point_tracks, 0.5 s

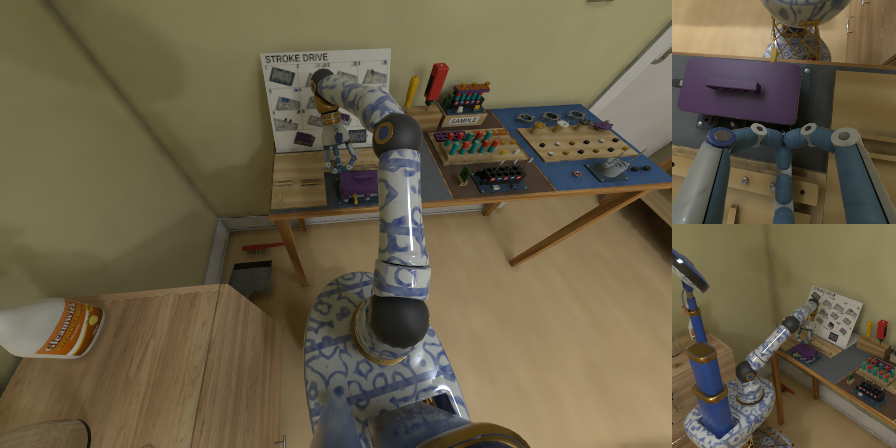R 20 -171 738, 21 87 45, -91 1 41, 3, tips 0 -9 133, 8 5 133, -8 5 132. Base. Head -14 57. Camera 562, 0 -54 -84
0: (333.1, 132.8, 0.684)
1: (344.2, 170.6, 0.733)
2: (337.8, 171.3, 0.743)
3: (0.000, -0.009, 0.133)
4: (0.008, 0.005, 0.133)
5: (-0.008, 0.005, 0.132)
base: (0.000, 0.000, 0.000)
head: (-0.251, 1.001)

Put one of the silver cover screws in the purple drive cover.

0: (333.7, 133.9, 0.684)
1: (344.2, 171.7, 0.735)
2: (338.6, 172.3, 0.743)
3: (0.000, -0.007, 0.131)
4: (0.005, 0.003, 0.131)
5: (-0.005, 0.003, 0.129)
head: (-0.253, 1.000)
